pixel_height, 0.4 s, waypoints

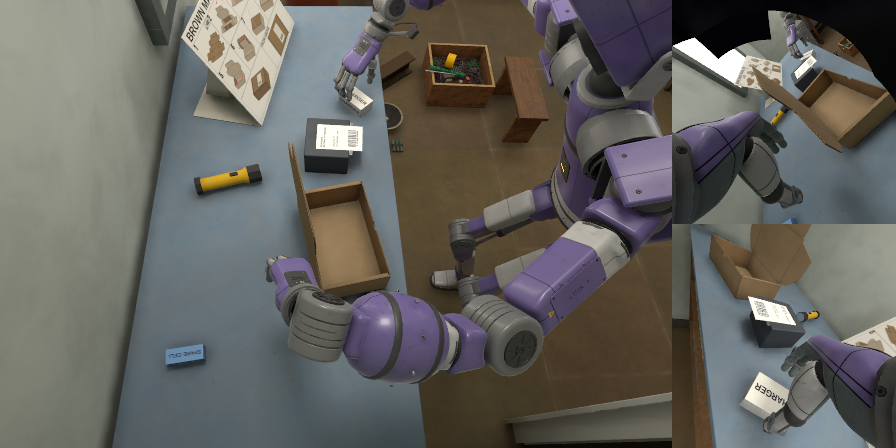R 92 878 865, 0 100 0, -72 0 -70, 69, tips 15 3 125, 21 87 126, 4 86 126, -12 88 122. L -54 726 230, -25 97 -5, 18 0 -98, 63, tips 15 -8 125, 21 -86 125, 4 -86 126, -13 -87 122. Base. Camera 948, 3 89 46, 100 -4 0

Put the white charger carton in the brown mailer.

R357095040500499501490t500503500i500492500m499492500r500492500 L288297222500501499501t500500500i500500500m500500500r500500500 B500500500
